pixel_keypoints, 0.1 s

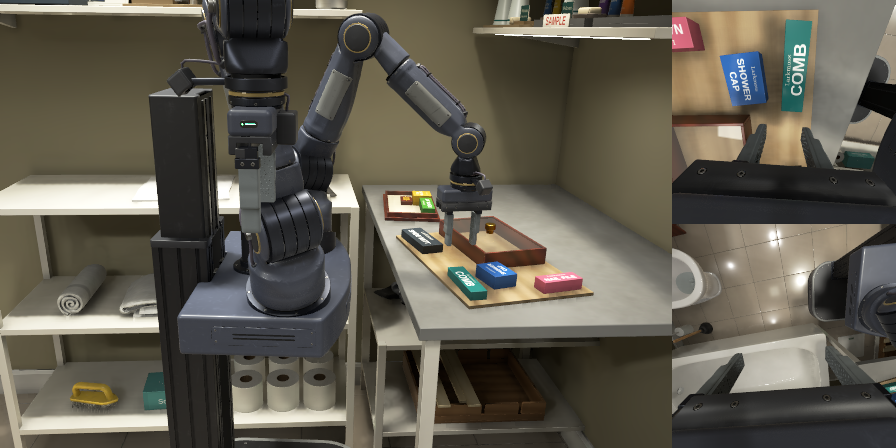R -91 -22 696, -1 95 32, 3 -32 95, 110. L 279 34 1300, -1 95 32, -99 4 -14, 46. Base. Camera 531, 1 -95 -32

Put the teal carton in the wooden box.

L632455464613536464642534465 B500500500
